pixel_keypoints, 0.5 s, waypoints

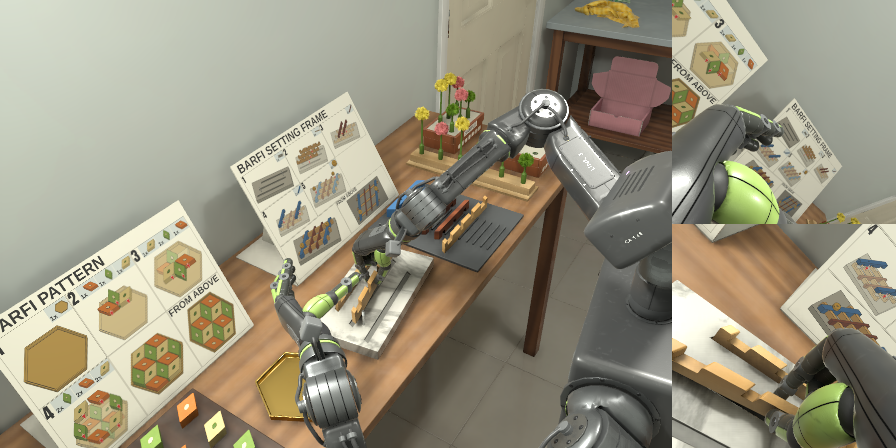R 76 112 1311, 7 80 60, -89 -22 41, 0, tips 15 36 124, 17 56 126, 7 45 63, -10 43 56, -22 42 51. L -24 76 982, 40 -64 65, 90 12 -43, 96, tips 15 12 123, 21 -106 124, 4 -106 125, -13 -107 122, -28 -104 102. Base. Camera 932, -7 -80 -59

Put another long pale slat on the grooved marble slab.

R534511501542581500530576502t502512496i502488496m500499500r500499500l501499501 L449658500517580500452563500 B500501500
